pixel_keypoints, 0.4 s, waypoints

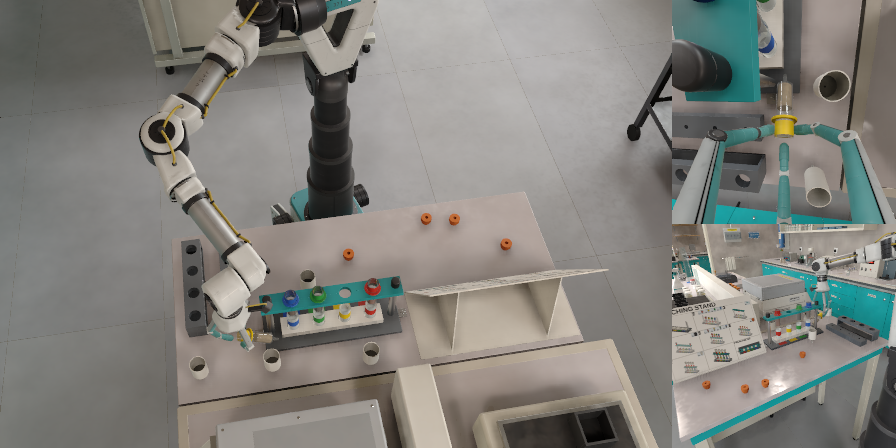R -239 274 1680, -3 46 89, -35 82 -44, 26, tips 0 -21 200, 18 11 199, -14 9 199. Base. Camera 1624, 1 -56 -83

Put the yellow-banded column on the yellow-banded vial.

R392606457402631456394652456t500502499i498497499m500500500 B500500500
